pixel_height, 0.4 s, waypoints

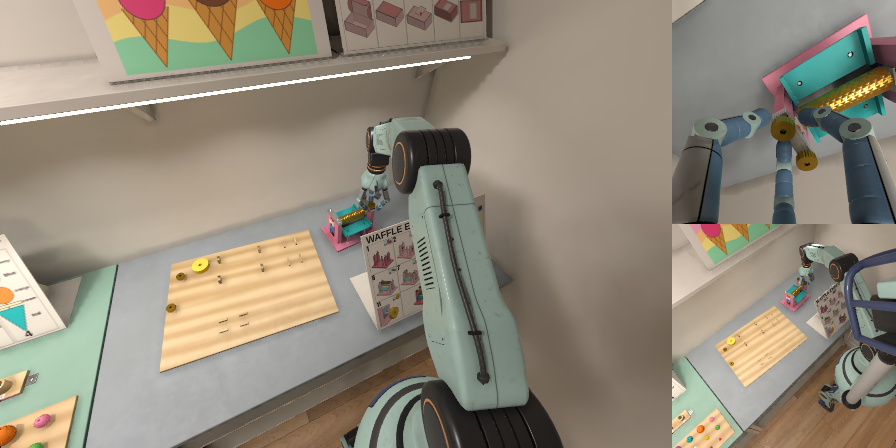R 129 614 682, 0 100 0, -85 0 52, 34, tips 0 -25 147, 22 13 147, -21 12 146. Base. Camera 754, 0 72 69, 100 0 0

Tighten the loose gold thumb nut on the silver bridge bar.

R371203140500500500490t500505500i496497500m504498500 B500500500
